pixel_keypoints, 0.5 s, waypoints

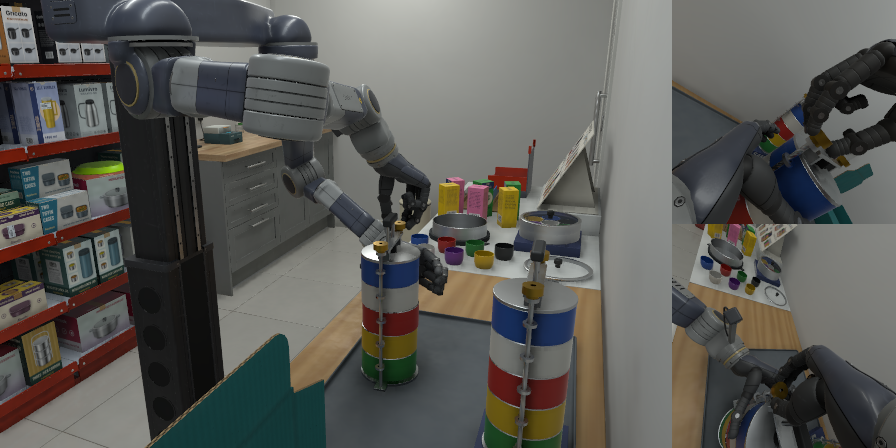R 119 -4 1019, -3 97 26, 87 -10 47, 19, tips 15 28 124, 24 62 126, 7 63 126, -10 40 66, -21 39 59. L 119 86 997, -39 28 -88, -92 -9 38, 96, tips 15 23 117, 21 -117 118, 4 -118 119, -12 -118 115, -28 -114 95. Base. Camera 575, -2 -96 -29

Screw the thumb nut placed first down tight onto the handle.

R567402495556496510568498489t505529490i497486495m498487493r500500494l501501495 L580537500534563500594574500t500500500i500499500m500500500l500500500 B500500500
